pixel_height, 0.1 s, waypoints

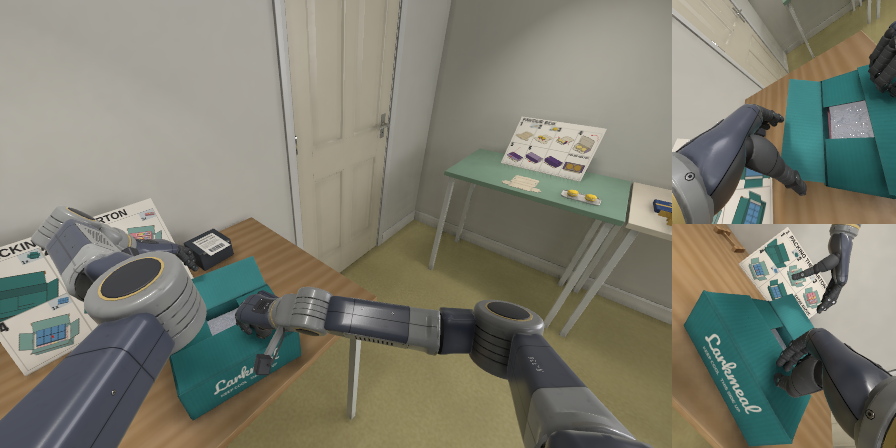R -183 559 409, -18 95 26, -88 -27 40, 9, tips 15 35 124, 21 60 125, 4 60 125, -13 60 121, -27 62 109. L -382 480 488, 0 100 0, -46 0 -89, 96, tips 15 12 123, 21 -104 125, 4 -107 125, -13 -107 122, -28 -103 103. Base. Head -11 33. Camera 684, 0 55 84, 100 0 0

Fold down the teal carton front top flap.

R255332120499500499507t502493502i500500500m500500500r500500500l500500500 L165280201500465500500t500501500i500498500m500501500r500500500l500499499 B500501500
